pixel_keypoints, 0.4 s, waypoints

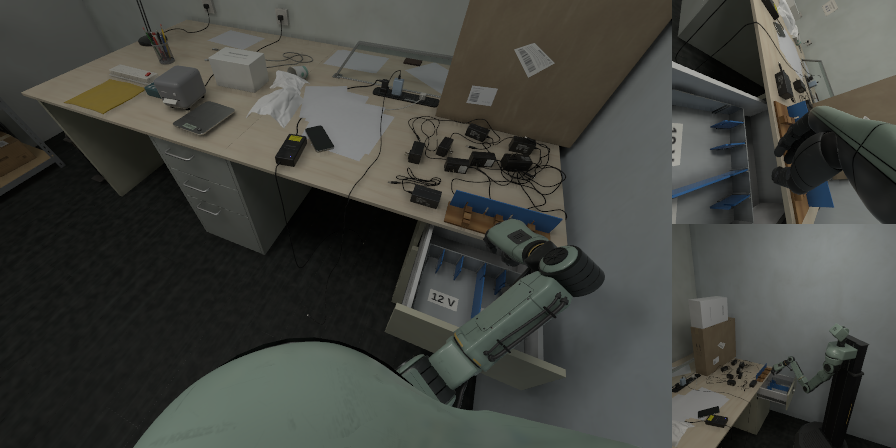R 441 77 749, 40 37 84, -34 -80 50, 16, tips 19 39 149, 30 74 150, 8 74 150, -13 48 80. Base. Head -18 52. Camera 858, 0 -62 -79

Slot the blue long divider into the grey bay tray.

R670472507669525482666504492t500500500i500500500m500500500r500500499 B500500500
